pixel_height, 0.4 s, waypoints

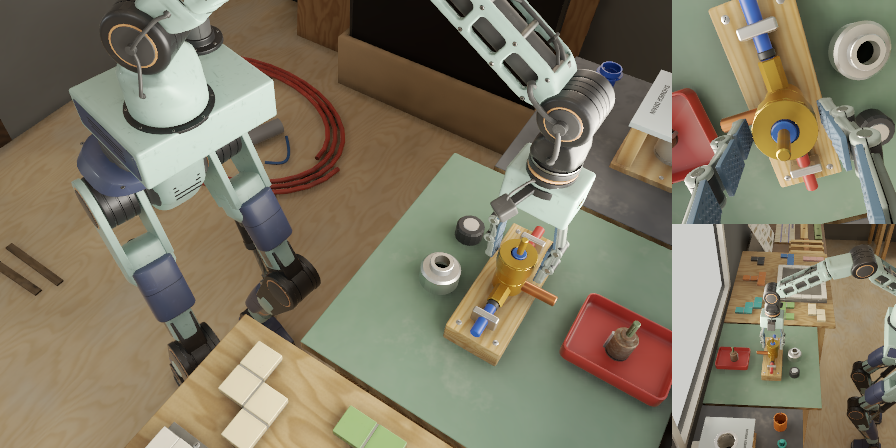R 266 738 537, 0 100 0, -79 0 61, 66. Base. Camera 851, 0 78 63, 100 0 0

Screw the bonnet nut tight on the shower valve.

R518254113500501500458
